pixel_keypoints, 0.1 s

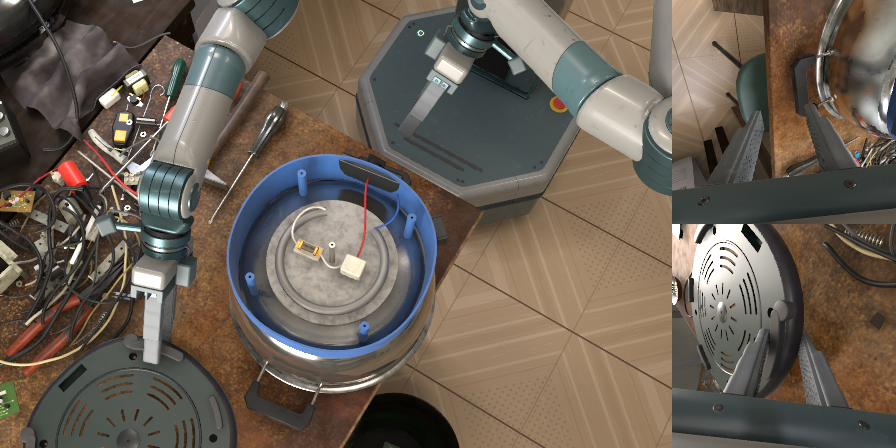R -270 185 1206, -16 89 43, 16 -40 90, 36. L 128 -175 1316, -40 58 70, -35 61 -71, 50. Camera 1270, 0 -37 -93

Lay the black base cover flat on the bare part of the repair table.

R329582509321687522326678495 L612263500
